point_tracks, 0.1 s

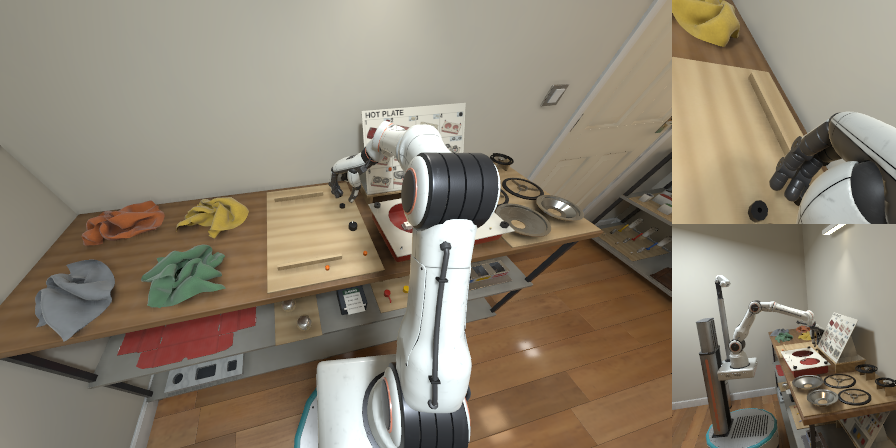R 36 -114 889, 0 70 71, -80 -43 43, 37, tips 21 37 177, 34 95 178, 9 95 178, -14 57 94, -30 56 84. Base. Head -5 45. Camera 621, 0 -71 -71
0: (345.0, 167.7, 0.803)
1: (349.9, 197.1, 0.876)
2: (338.3, 191.7, 0.901)
3: (0.021, 0.037, 0.177)
4: (0.034, 0.095, 0.178)
5: (0.009, 0.095, 0.178)
6: (-0.014, 0.057, 0.094)
7: (-0.030, 0.056, 0.084)
base: (0.000, 0.000, 0.000)
head: (-0.087, 0.787)

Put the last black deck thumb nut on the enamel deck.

0: (344.7, 168.7, 0.806)
1: (349.6, 197.9, 0.879)
2: (338.0, 192.5, 0.904)
3: (0.021, 0.038, 0.177)
5: (0.009, 0.096, 0.178)
6: (-0.014, 0.058, 0.093)
head: (-0.087, 0.784)
